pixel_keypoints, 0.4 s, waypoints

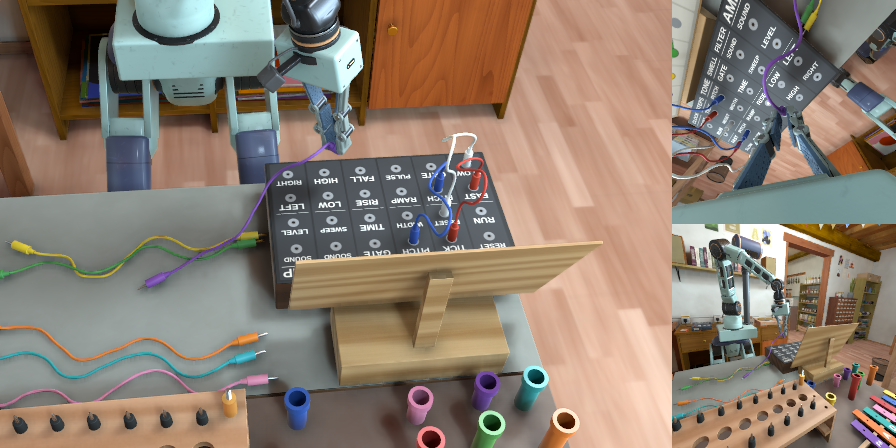R -1 -126 1123, 14 62 77, -84 -34 42, 11. Base. Camera 933, 5 -65 -76

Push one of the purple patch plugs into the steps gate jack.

R580236573581350551569348542 B500500500
